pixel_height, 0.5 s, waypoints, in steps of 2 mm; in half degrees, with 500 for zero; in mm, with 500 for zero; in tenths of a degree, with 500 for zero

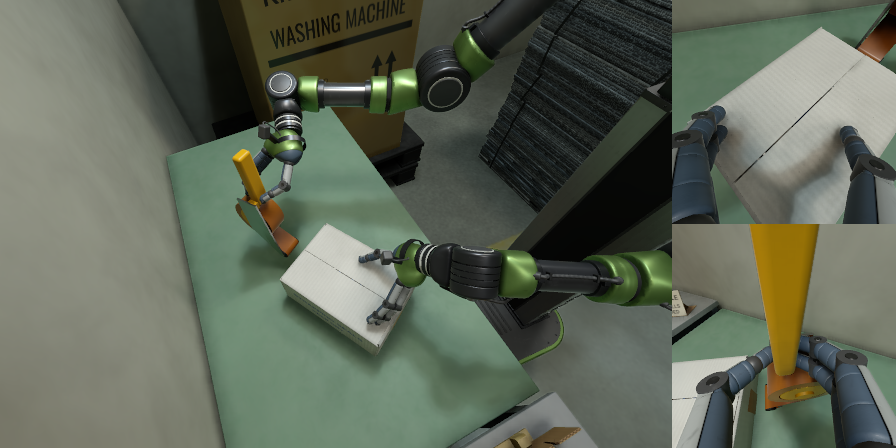R -194 508 417, -51 45 -74, -82 2 57, 16, tips 0 -17 144, 12 16 146, -12 15 146. L 42 631 247, -67 73 -12, -13 5 99, 126, tips 0 72 146, 12 -71 147, -12 -71 147. Base. Camera 1553, -4 84 55, 100 5 0

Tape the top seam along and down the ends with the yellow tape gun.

R270202521506508502485t500524489i500477489m500479490 L370288456499501498485t500493502i500500499m500512503 B500500500
